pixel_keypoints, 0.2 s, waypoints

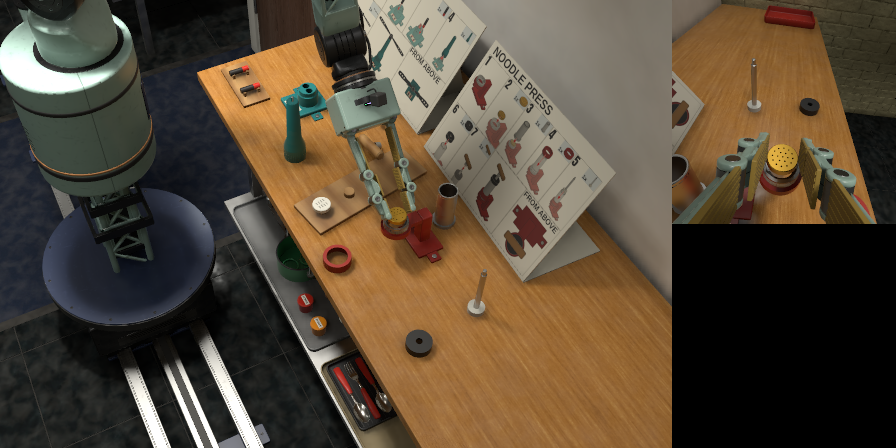R 118 -40 1698, 32 95 4, -91 32 -26, 39. Camera 2241, 0 -62 -78

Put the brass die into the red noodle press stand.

R538387504567467503547478505
